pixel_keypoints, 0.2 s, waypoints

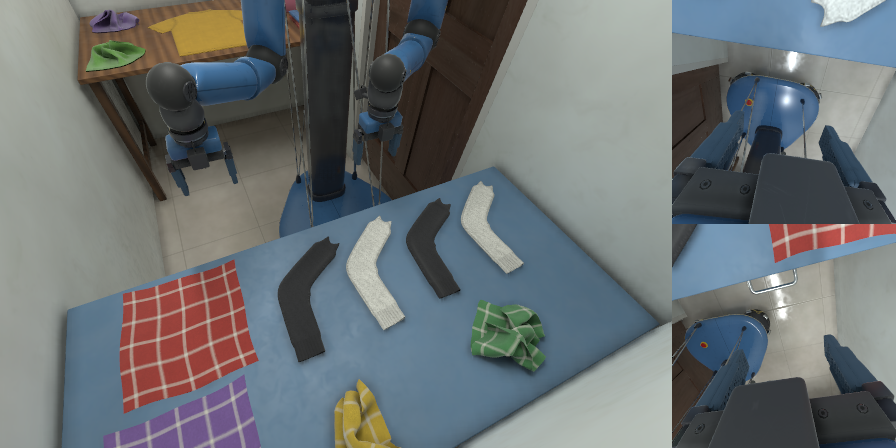R -279 -93 726, -2 61 80, -93 28 -24, 94. L 105 -187 881, -2 61 80, -93 28 -24, 94. Base. Camera 1444, 2 -61 -79

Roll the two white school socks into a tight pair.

R356370500 L544337500518402500557387500 B535500506
